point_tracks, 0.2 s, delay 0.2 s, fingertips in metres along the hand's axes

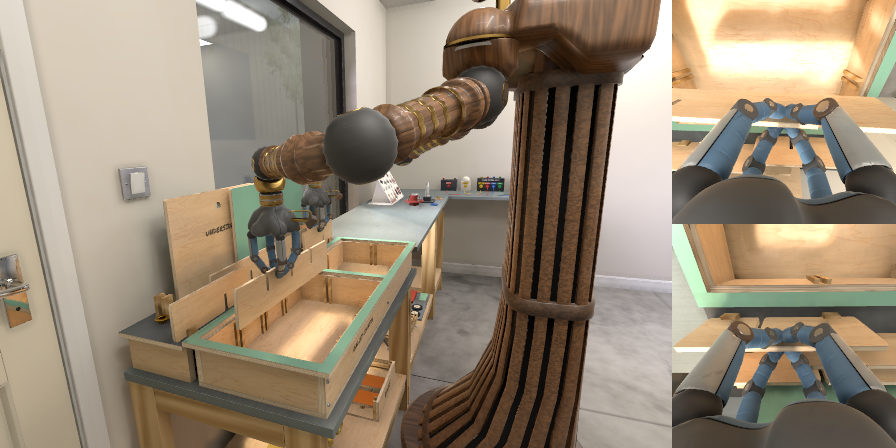R -80 20 1604, 3 98 22, -92 12 -37, 8, tips 0 -14 175, 11 -3 175, -2 14 175, -13 3 175. L -154 124 968, 4 97 26, 40 22 -89, 8, tips 0 14 176, 12 3 175, -2 -14 176, -13 -3 176. Base. Camera 452, -3 -98 -22
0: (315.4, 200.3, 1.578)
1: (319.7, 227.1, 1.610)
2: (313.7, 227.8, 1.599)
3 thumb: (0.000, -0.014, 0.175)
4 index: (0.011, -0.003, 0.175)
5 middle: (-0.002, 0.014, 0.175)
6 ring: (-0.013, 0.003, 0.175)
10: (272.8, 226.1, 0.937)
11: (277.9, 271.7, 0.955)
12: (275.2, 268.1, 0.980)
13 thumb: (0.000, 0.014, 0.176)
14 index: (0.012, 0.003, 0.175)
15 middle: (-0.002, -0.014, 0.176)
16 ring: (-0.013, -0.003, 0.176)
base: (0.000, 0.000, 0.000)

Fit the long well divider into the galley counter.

0: (315.4, 200.3, 1.578)
1: (318.8, 227.2, 1.608)
2: (314.5, 227.7, 1.600)
3 thumb: (-0.005, 0.013, 0.154)
4 index: (-0.023, 0.020, 0.145)
5 middle: (0.018, -0.025, 0.140)
6 ring: (0.024, -0.020, 0.143)
10: (274.2, 227.8, 0.936)
11: (279.6, 272.7, 0.959)
12: (277.6, 270.1, 0.977)
13 thumb: (-0.003, -0.010, 0.159)
14 index: (-0.013, -0.017, 0.156)
15 middle: (0.009, 0.019, 0.150)
16 ring: (0.020, 0.017, 0.149)
